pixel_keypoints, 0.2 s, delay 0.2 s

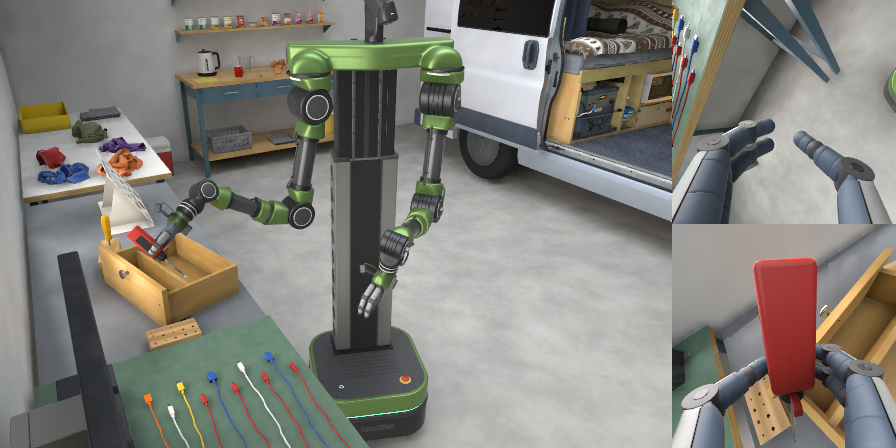R -564 80 1666, -67 73 15, -5 -25 97, 34, tips 0 -21 141, 12 30 148, -12 30 148. L 95 273 1679, -47 88 -3, 34 21 92, 20, tips 0 19 146, 12 -18 147, -12 -18 147. Base. Camera 1045, -1 -90 -43

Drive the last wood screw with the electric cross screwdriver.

R348521478313556463314549454t500538477i500461483m500459482 L547578500531630503527628498t500500500i500500500m500500500 B500500500
